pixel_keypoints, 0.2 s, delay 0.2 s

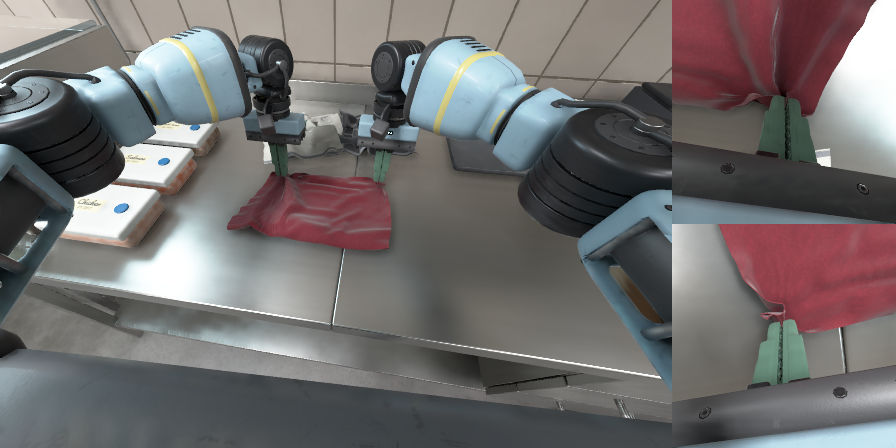R 97 -108 546, -4 73 68, -99 -13 8, 1. L -124 -125 559, -2 74 68, -99 -13 10, 2. Base. Head 6 53. Camera 392, 0 -61 -79

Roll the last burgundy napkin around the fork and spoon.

R552344499550427498534424500 L437334498437415500453417497 E499500
